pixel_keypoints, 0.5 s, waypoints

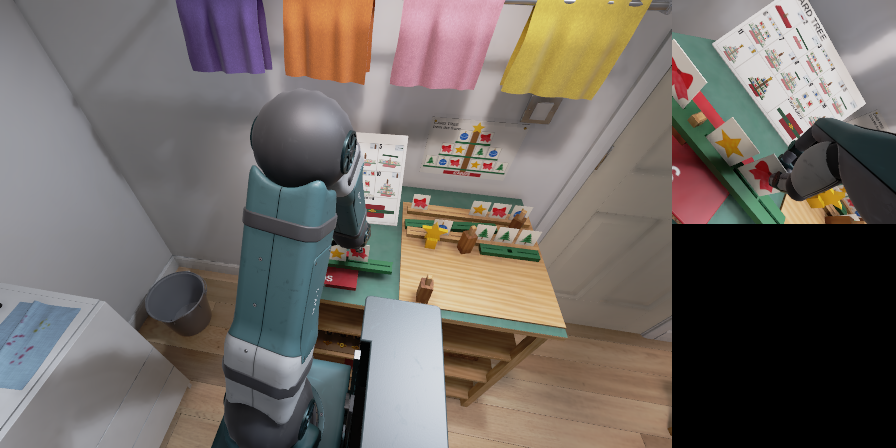R 67 64 875, 21 65 73, 10 -76 65, 0, tips 15 39 124, 20 50 125, 5 50 125. Base. Head -80 47. Camera 1650, 0 -68 -73

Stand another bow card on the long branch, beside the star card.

R516495512523541510523532510t502514495i500492496m500496499 B500500500
